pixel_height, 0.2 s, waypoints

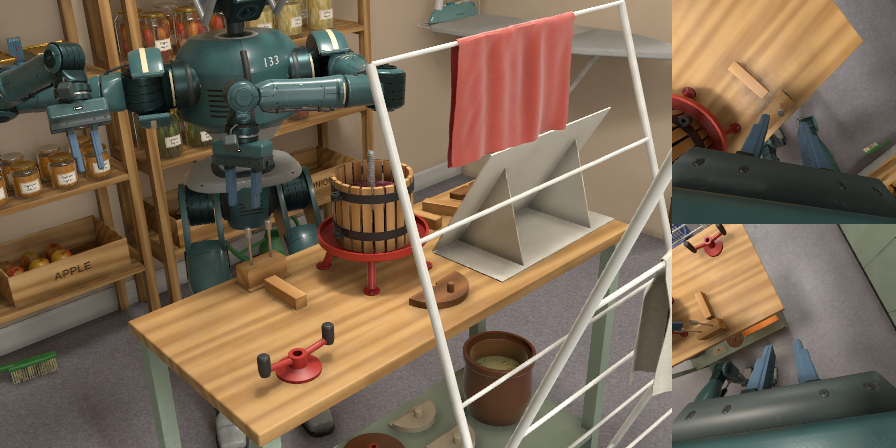R -499 487 1367, 18 91 -37, -90 0 -44, 26. L -210 580 1377, -5 99 -13, -94 -1 34, 40. Base. Camera 768, -2 42 91, 100 5 0

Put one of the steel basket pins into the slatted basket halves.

R090164282500500500500 L244203181 B500500500
